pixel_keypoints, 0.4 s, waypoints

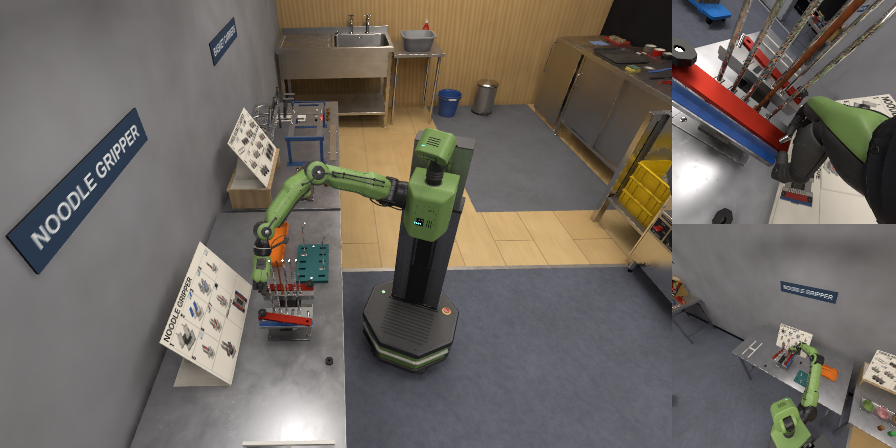R -263 241 1372, -10 76 65, 1 65 -76, 14, tips 17 26 106, 17 67 108, 6 44 75, -10 40 66. Base. Camera 1973, -2 -76 -65

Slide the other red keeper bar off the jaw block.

R427560498429591494428596502t502512496i502489496m500500494r500500495 B500500500
